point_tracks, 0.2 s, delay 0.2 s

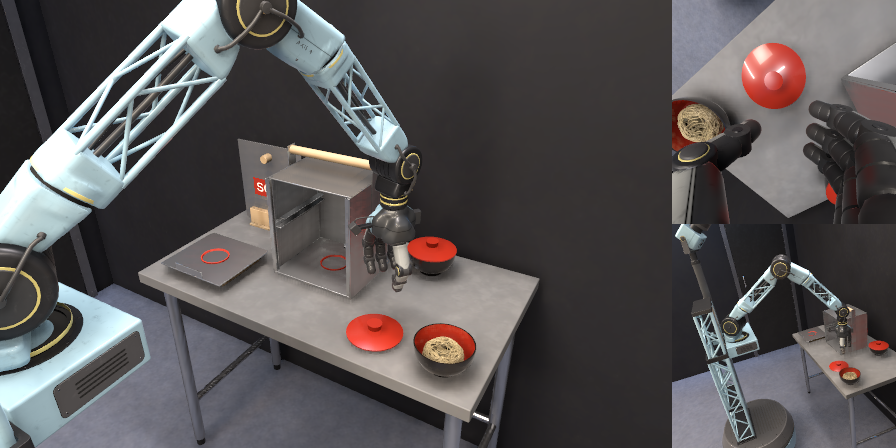R 125 111 1215, 1 87 49, -32 -47 83, 56, tips 0 -41 176, 30 38 178, 0 38 178, -30 38 178. Base. Camera 1561, -2 -89 -46
0: (391.3, 226.1, 1.155)
1: (395.9, 280.4, 1.183)
2: (382.7, 262.6, 1.246)
3: (0.000, -0.041, 0.176)
4: (0.030, 0.038, 0.178)
5: (0.000, 0.038, 0.178)
6: (-0.030, 0.038, 0.178)
base: (0.000, 0.000, 0.000)

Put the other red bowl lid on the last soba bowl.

0: (391.4, 226.2, 1.156)
1: (396.0, 280.3, 1.184)
2: (382.8, 262.7, 1.246)
3: (0.000, -0.040, 0.176)
4: (0.030, 0.037, 0.178)
base: (-0.086, 0.000, -0.002)
